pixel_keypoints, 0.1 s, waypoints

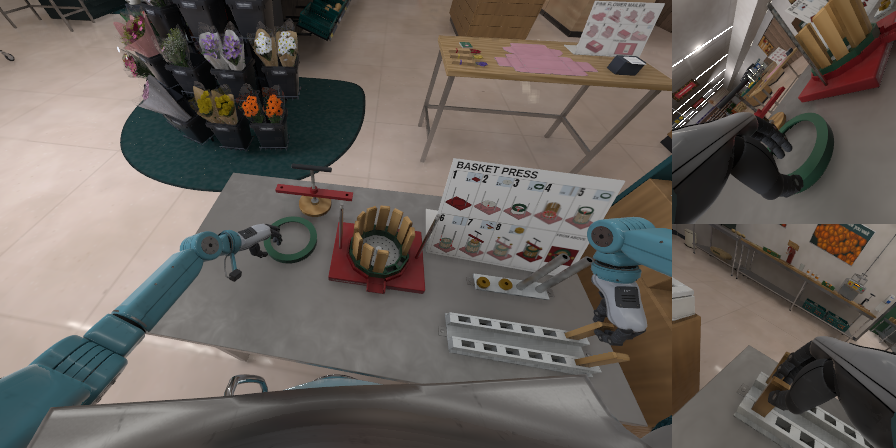R 591 226 544, 25 65 72, -17 76 -62, 12, tips 15 33 125, 24 59 126, 6 60 126. L -200 71 753, 15 45 88, -62 74 -27, 36, tips 15 -22 124, 24 -72 125, 7 -72 125. Base. Head -3 53. Camera 697, 0 -60 -80

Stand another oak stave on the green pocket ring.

R798618500761644493766658507t500506499i500493499m500494499 L417509499429542501439525498t500500500m500500500 B500500500 E502500
